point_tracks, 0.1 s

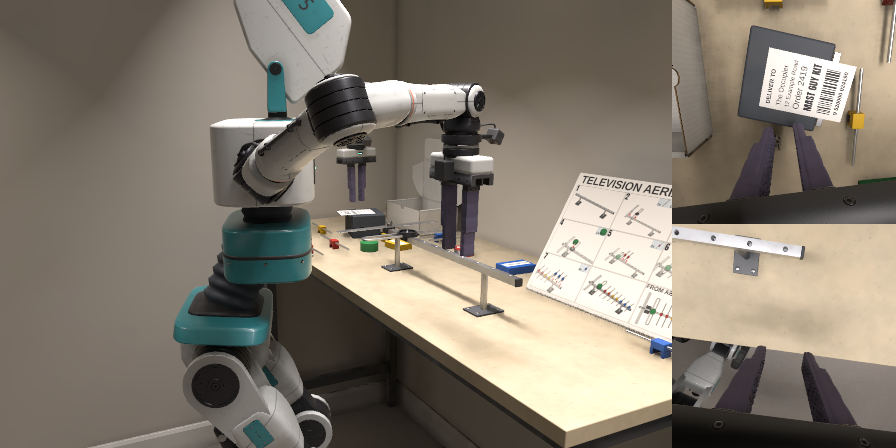R 222 40 1099, 1 98 21, 41 19 -89, 46. L 71 -88 2034, 2 98 20, -85 12 -50, 24. Base. Camera 452, -1 -98 -21
0: (458.9, 179.4, 1.074)
1: (446.5, 240.8, 1.128)
2: (467.7, 248.9, 1.070)
10: (355.5, 161.3, 2.011)
11: (350.4, 197.5, 2.023)
12: (361.4, 196.2, 2.045)
base: (0.000, 0.000, 0.000)

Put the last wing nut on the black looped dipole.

0: (458.8, 179.4, 1.074)
1: (446.4, 240.9, 1.128)
2: (467.5, 248.9, 1.069)
10: (353.1, 167.4, 2.056)
11: (348.2, 202.8, 2.071)
12: (358.9, 201.4, 2.093)
